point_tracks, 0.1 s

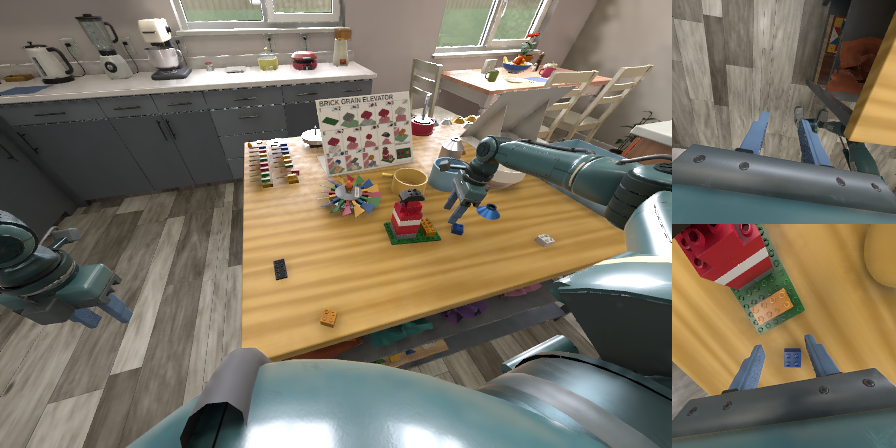R 350 -35 701, -16 69 70, 16 -68 71, 56. L -409 168 412, -1 72 69, 98 -12 14, 41. Base. Head -20 44. Camera 1337, 0 -72 -69
0: (472.4, 179.1, 0.616)
1: (452.1, 220.1, 0.673)
2: (447.2, 203.9, 0.728)
10: (50.7, 279.7, 0.329)
11: (126.1, 313.7, 0.416)
12: (87.8, 319.7, 0.408)
base: (0.000, 0.000, 0.000)
head: (-0.349, 0.763)

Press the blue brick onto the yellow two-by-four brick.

0: (481.8, 181.2, 0.618)
1: (458.8, 221.0, 0.678)
2: (456.9, 205.4, 0.731)
10: (51.0, 279.7, 0.329)
11: (126.3, 313.7, 0.416)
12: (88.0, 319.7, 0.408)
